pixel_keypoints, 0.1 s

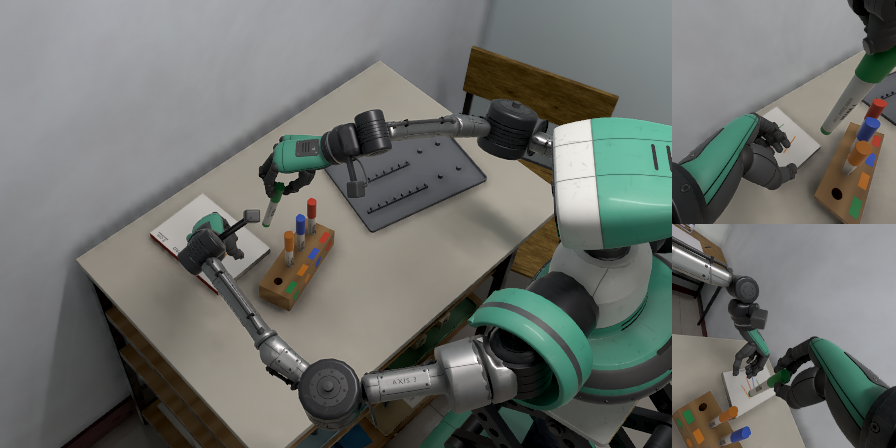R -100 -63 1536, -32 48 82, -95 -19 -26, 8, tips 15 36 124, 25 61 126, 6 57 125, -10 43 56, -22 42 51. L -196 43 1649, 34 40 85, 47 71 -52, 25, tips 15 -27 124, 21 -67 126, 4 -67 125, -12 -67 121, -28 -69 110. Base. Camera 1486, 3 -59 -80

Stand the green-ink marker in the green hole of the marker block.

R461393500447448499437446501t501513496i498491497m500494497r500500500l501499500 L369496500402546500393521500t499500500i500500500m500499500r500500500l499500500 B502523517
